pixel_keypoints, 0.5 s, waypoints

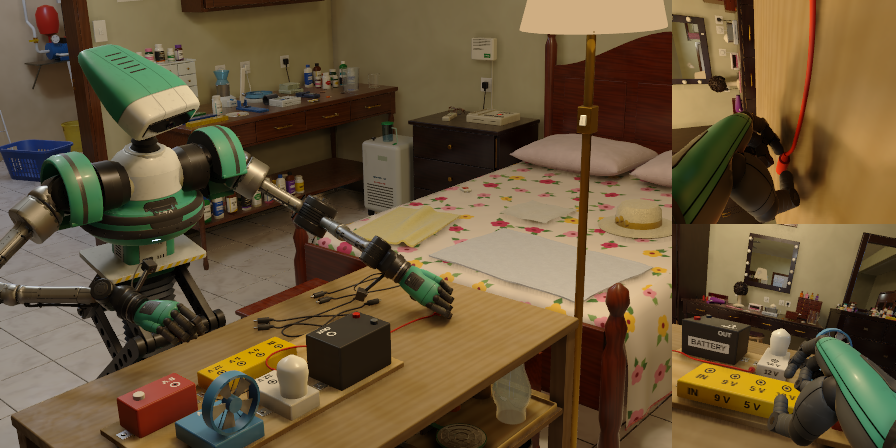R -275 233 1679, 73 66 19, 49 -31 -81, 12, tips 17 28 106, 18 66 108, 6 43 74, -10 40 66, -21 39 60. L 260 213 1961, 67 55 50, -44 -25 86, 11, tips 17 -28 106, 17 -65 108, 6 -43 74, -10 -40 66, -21 -39 59. Camera 815, -5 -95 -31

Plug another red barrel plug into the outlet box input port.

R320613500362672501369666498t500499500i500500500m500500500r500500500l501500499 L576595501605631499610636503t501495500i501507500m500501500r500500500l500500500
